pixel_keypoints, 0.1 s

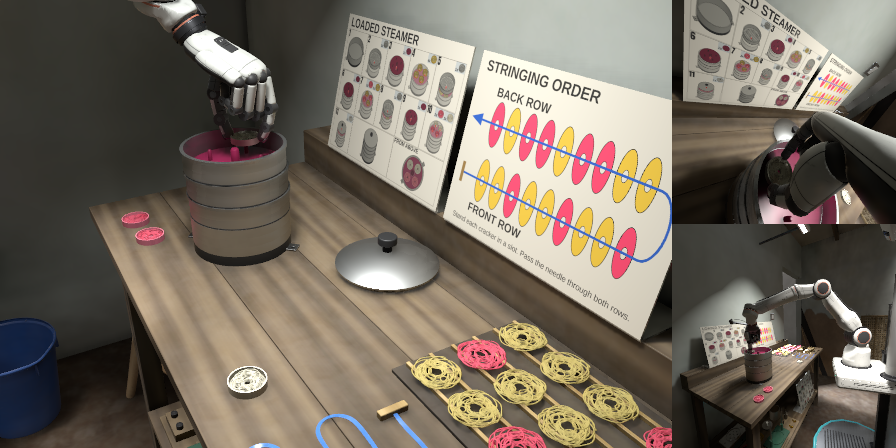R -174 -179 1235, 1 89 45, 96 11 -25, 30, tips 21 31 177, 21 102 178, 9 64 89, -14 61 80, -31 59 72. Base. Camera 613, -1 -89 -45

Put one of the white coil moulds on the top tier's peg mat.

R404270502401362501418364504t501512498i501488498m500500500r500500500l501500501 B500500500
